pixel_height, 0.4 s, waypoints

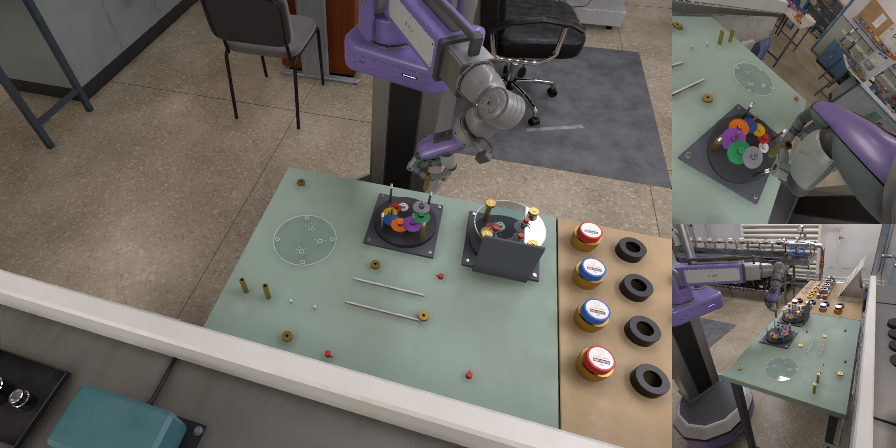R 184 713 710, -1 100 -1, -96 -1 27, 0, tips 18 36 104, 19 58 104, 7 33 70, -8 29 65, -17 31 57. Base. Camera 852, -3 77 63, 100 4 0

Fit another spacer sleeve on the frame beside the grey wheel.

R433178125502512499500t500503498i501494497m500500500r500500499l500500501 B500500500
